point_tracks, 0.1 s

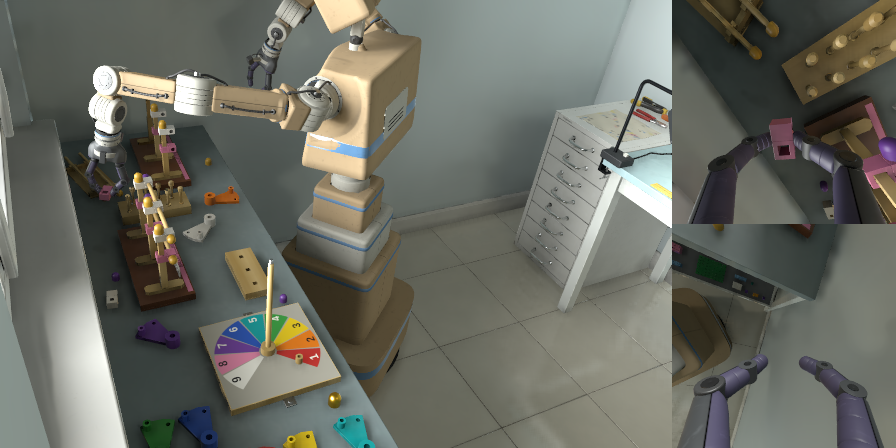R -273 -461 2092, -41 63 65, -57 -74 35, 35, tips 0 -27 146, 0 25 146. L -601 -89 1621, -22 80 56, 97 21 8, 18, tips 0 16 145, 0 -18 146. Base. Camera 1051, 9 -81 -58
0: (266.5, 58.1, 2.014)
1: (258.7, 92.2, 2.083)
2: (250.1, 81.4, 2.102)
3: (0.000, -0.027, 0.146)
4: (0.000, 0.025, 0.146)
10: (106.5, 149.6, 1.554)
11: (113.1, 190.7, 1.622)
12: (98.6, 187.6, 1.619)
13: (0.000, 0.016, 0.145)
14: (0.000, -0.018, 0.146)
base: (0.000, 0.000, 0.000)

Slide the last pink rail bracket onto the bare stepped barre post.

0: (266.5, 58.1, 2.014)
1: (258.8, 92.2, 2.082)
2: (250.2, 81.4, 2.102)
4: (0.000, 0.026, 0.146)
10: (112.8, 130.3, 1.564)
11: (115.1, 171.0, 1.633)
12: (107.2, 168.1, 1.634)
13: (0.000, -0.005, 0.135)
14: (0.000, 0.014, 0.130)
